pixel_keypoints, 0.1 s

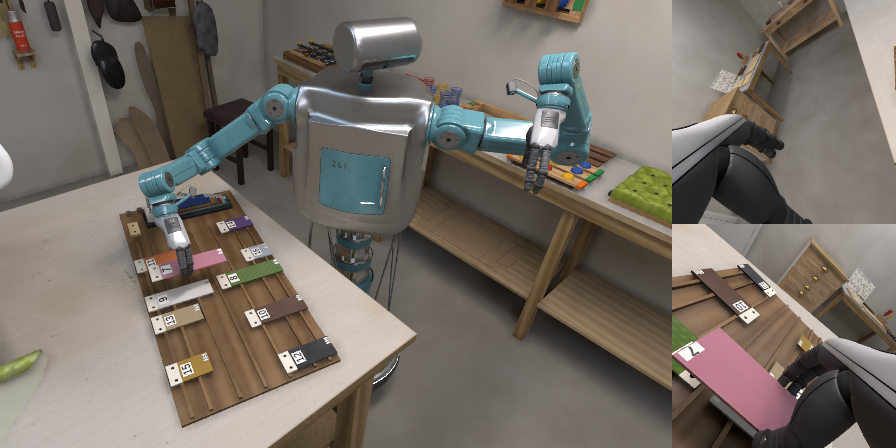R -403 105 1235, -6 81 59, 48 54 -69, 52, tips 15 13 124, 21 80 126, 4 80 126. L 420 -111 1015, -6 80 59, 23 -57 79, 96, tips 15 12 123, 21 -106 124, 4 -106 125. Base. Camera 937, 5 -81 -59

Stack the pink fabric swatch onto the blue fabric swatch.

R339479528343525522348542531t502528495i500482497m500490498 L708346500687405500693443500
